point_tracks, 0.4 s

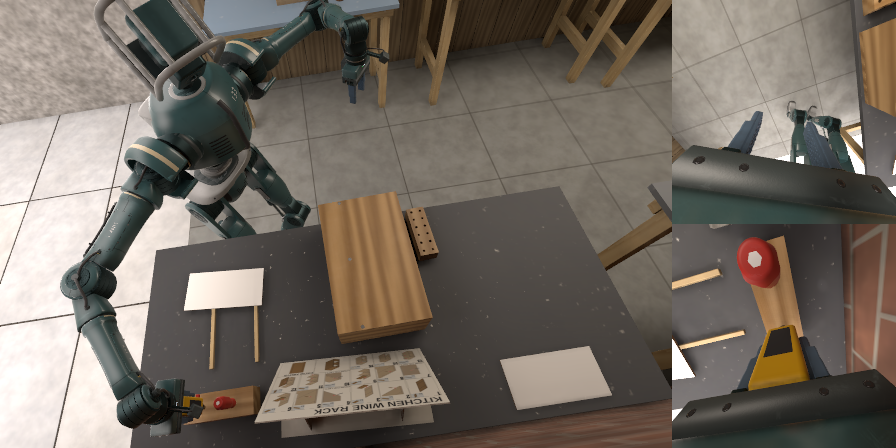R -372 461 869, 10 48 87, 12 87 -49, 42. L 70 -430 1134, 8 50 86, -42 80 -42, 58. Base. Camera 1105, -8 -48 -87
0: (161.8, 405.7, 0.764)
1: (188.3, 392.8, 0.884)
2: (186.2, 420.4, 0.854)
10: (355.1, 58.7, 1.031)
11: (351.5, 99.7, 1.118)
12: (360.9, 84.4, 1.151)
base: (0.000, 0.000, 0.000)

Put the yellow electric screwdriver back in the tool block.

0: (162.4, 405.3, 0.765)
1: (188.7, 389.8, 0.888)
2: (186.1, 423.6, 0.851)
10: (355.0, 58.7, 1.031)
11: (351.5, 99.6, 1.118)
12: (360.8, 84.4, 1.151)
